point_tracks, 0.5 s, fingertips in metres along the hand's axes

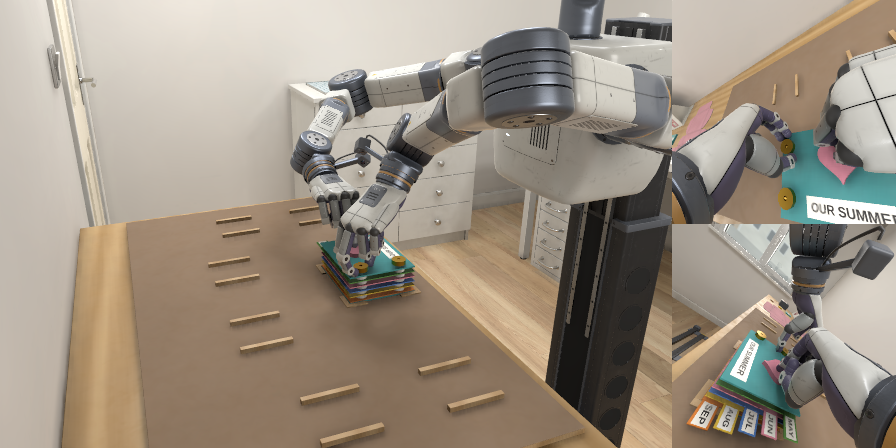R 29 31 1071, 18 98 -11, 28 -16 -95, 0, tips 21 44 81, 17 50 125, 6 43 75, -10 40 66, -22 39 60. L 41 66 992, 0 92 39, 73 -26 63, 27, tips 15 -26 124, 24 -67 125, 7 -69 125, -10 -41 59, -21 -41 54. Base. Camera 518, -2 -92 -39
0: (339.0, 175.8, 1.085)
1: (349.6, 240.9, 1.080)
2: (353.1, 239.4, 1.062)
3 thumb: (0.021, 0.044, 0.081)
4 index: (0.017, 0.050, 0.125)
5 middle: (0.006, 0.043, 0.075)
6 ring: (-0.010, 0.040, 0.066)
7 little: (-0.022, 0.039, 0.060)
10: (360.7, 194.9, 0.946)
11: (369.2, 258.2, 1.007)
12: (349.4, 266.7, 0.978)
13 thumb: (0.015, -0.026, 0.124)
14 index: (0.024, -0.067, 0.125)
15 middle: (0.007, -0.069, 0.125)
16 ring: (-0.010, -0.041, 0.059)
17 little: (-0.021, -0.041, 0.054)
base: (0.000, 0.000, 0.000)

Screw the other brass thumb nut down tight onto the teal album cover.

0: (338.9, 177.0, 1.085)
1: (349.6, 242.1, 1.082)
2: (353.0, 240.6, 1.063)
4 index: (0.016, 0.053, 0.125)
10: (360.7, 194.8, 0.949)
11: (364.0, 257.1, 1.014)
12: (355.3, 268.7, 0.973)
13 thumb: (0.016, -0.025, 0.124)
14 index: (0.024, -0.068, 0.125)
